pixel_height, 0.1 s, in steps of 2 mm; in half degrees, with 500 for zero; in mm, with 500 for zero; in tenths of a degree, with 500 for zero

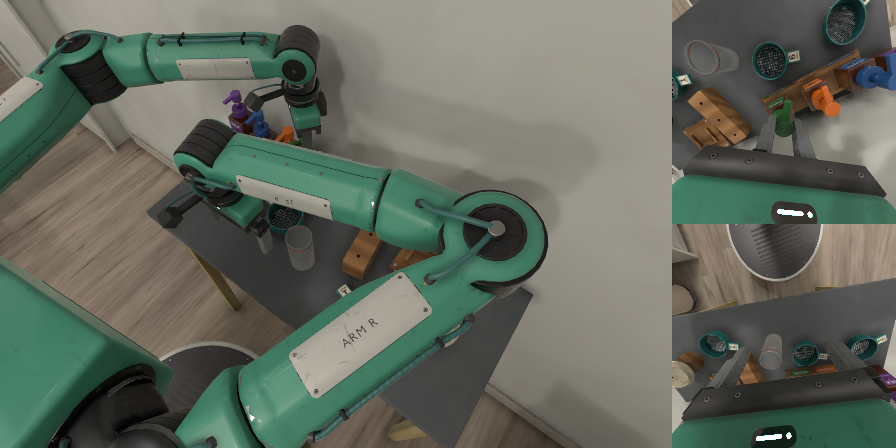R -174 614 350, 0 100 0, -81 0 59, 110. L -67 624 568, -1 100 -1, -26 1 96, 24. Base. Camera 1617, 0 86 51, 100 0 0

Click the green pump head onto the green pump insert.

R241228501 L318141493501501499488 B500500500
